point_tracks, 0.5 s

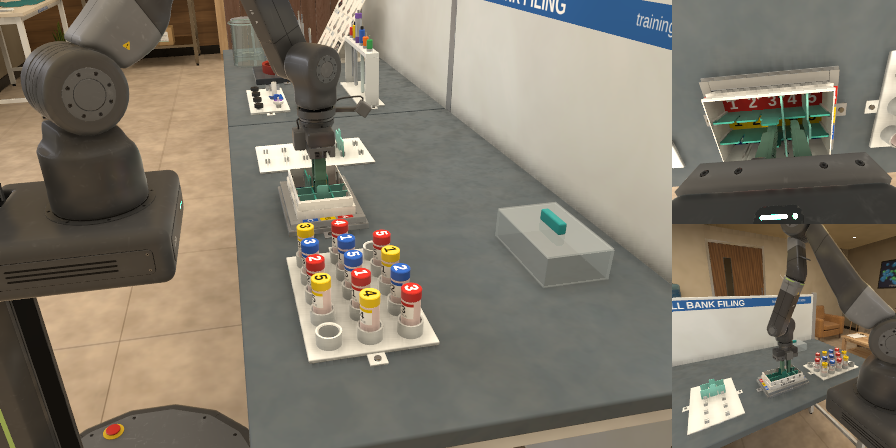R -32 -76 1122, 3 89 45, 18 44 -88, 19. Base. Camera 502, -3 -89 -46
0: (315.8, 122.9, 1.068)
1: (316.9, 179.8, 1.139)
2: (320.1, 187.4, 1.105)
base: (0.000, 0.000, 0.000)

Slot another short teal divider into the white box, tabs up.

0: (315.3, 114.3, 1.061)
1: (316.5, 172.1, 1.132)
2: (319.8, 179.5, 1.098)
